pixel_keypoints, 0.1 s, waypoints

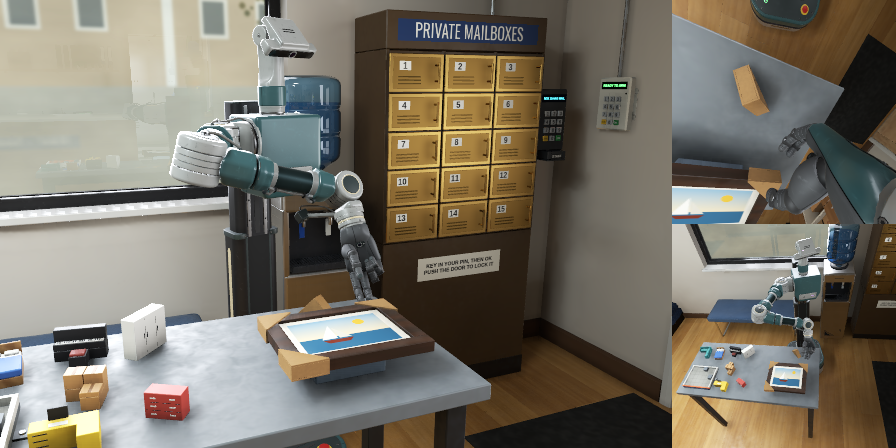R 54 128 1183, 17 62 -77, 20 74 64, 54, tips 15 12 125, 24 81 126, 6 81 125, -10 40 65, -21 39 60. Base. Camera 479, 0 -97 -23

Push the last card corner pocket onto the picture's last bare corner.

R501521503509566507519598516t500500500i500500500m500500500r500500499l500500500 B500500500
